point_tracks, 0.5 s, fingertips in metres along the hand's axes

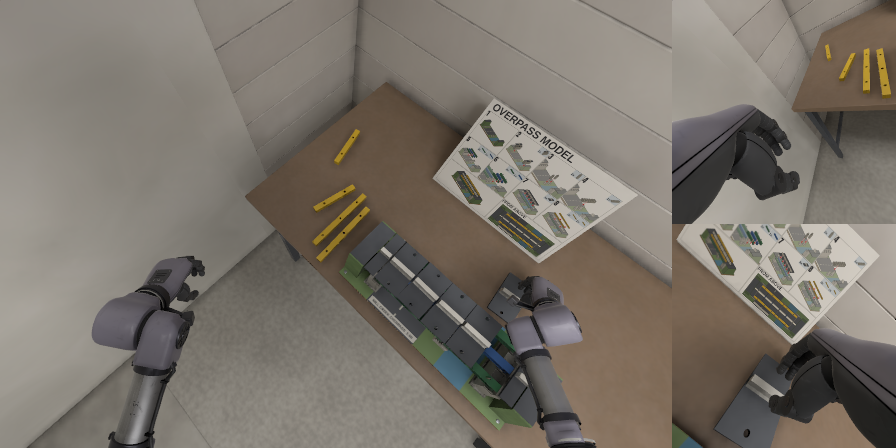R 517 199 861, 0 36 93, 61 -74 29, 30, tips 15 24 124, 22 69 125, 5 69 125, -11 40 66, -27 38 59. L -331 139 726, 0 37 93, 0 93 -37, 32, tips 15 -23 124, 23 -70 125, 5 -70 125, -11 -40 66, -27 -37 59. Base. Head 0 69. Camera 935, 0 -36 -93
0: (547.3, 286.7, 0.749)
1: (515.8, 301.3, 0.853)
2: (523.7, 286.9, 0.868)
3 thumb: (0.015, 0.024, 0.124)
4 index: (0.022, 0.069, 0.125)
5 middle: (0.005, 0.069, 0.125)
6 ring: (-0.011, 0.040, 0.066)
7 little: (-0.027, 0.038, 0.059)
10: (169.4, 270.2, 0.615)
11: (193.1, 292.9, 0.717)
12: (196.8, 270.8, 0.736)
13 thumb: (0.015, -0.023, 0.124)
14 index: (0.023, -0.070, 0.125)
15 middle: (0.005, -0.070, 0.125)
16 ring: (-0.011, -0.040, 0.066)
17 little: (-0.027, -0.037, 0.059)
base: (0.000, 0.000, 0.000)
head: (-0.002, 1.200)

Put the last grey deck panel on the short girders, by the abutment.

0: (539.5, 288.6, 0.775)
1: (510.6, 301.0, 0.881)
2: (516.8, 290.0, 0.892)
3 thumb: (0.015, 0.029, 0.124)
4 index: (0.022, 0.063, 0.125)
5 middle: (0.005, 0.062, 0.125)
6 ring: (-0.012, 0.040, 0.065)
10: (169.4, 270.3, 0.615)
11: (193.1, 293.0, 0.717)
12: (196.8, 270.8, 0.736)
13 thumb: (0.015, -0.022, 0.124)
16 ring: (-0.012, -0.040, 0.066)
17 little: (-0.027, -0.038, 0.059)
head: (-0.004, 1.200)
